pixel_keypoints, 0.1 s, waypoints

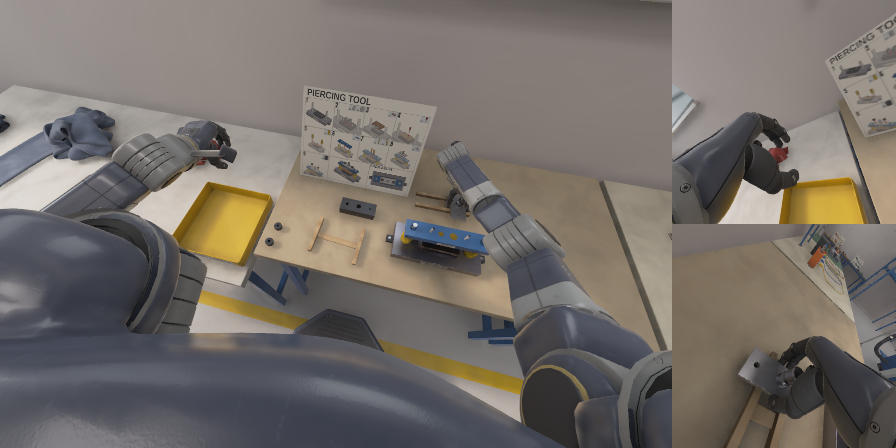R 435 -72 792, 0 47 88, 97 21 -11, 44, tips 15 16 124, 24 75 125, 6 75 125, -10 40 62, -21 39 56. L -286 -179 569, -3 14 99, 7 99 -13, 43, tips 15 -18 124, 24 -75 126, 6 -75 126, -10 -40 66, -21 -39 59. Base. Head 14 62. Camera 693, 0 -47 -88

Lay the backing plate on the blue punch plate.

R649421391620459402634458411t502529493i499485497m499484495r500500496l500501497 L359354499388413499387375500t500501500m500500500r500499499l500500500 B500500500 E500495
